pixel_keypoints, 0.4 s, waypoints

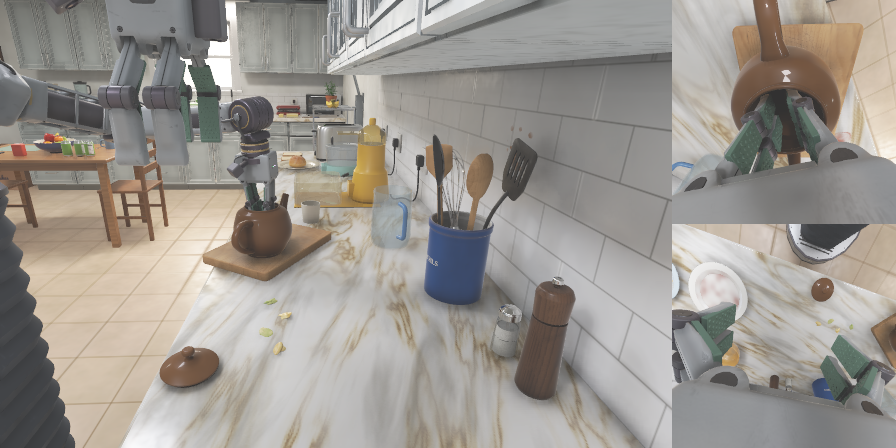R -144 -67 363, -1 94 34, -6 -34 94, 112. L -176 -25 948, 4 92 38, -97 -5 22, 18. Camera 421, 1 -94 -34

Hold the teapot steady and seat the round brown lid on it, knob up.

R326171499317412500363375500 L420396491
